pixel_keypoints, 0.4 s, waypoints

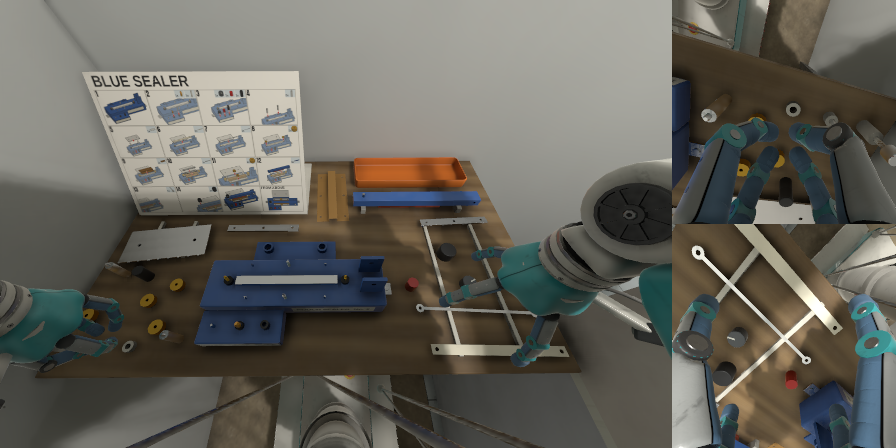R 233 112 325, 1 57 82, -100 1 1, 126, tips 0 -73 123, 72 0 123, 0 72 123, -72 0 123. L -354 169 338, 0 58 81, -48 71 -51, 17, tips 0 15 123, 15 0 123, 0 -15 123, -16 0 123. Base. Head 0 55. Camera 452, 0 -57 -82

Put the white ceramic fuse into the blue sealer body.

R726561501i500500500m500500500r500500500 L136654534221696524245659525t500500500i500500500m500500500r500500500 B500500500
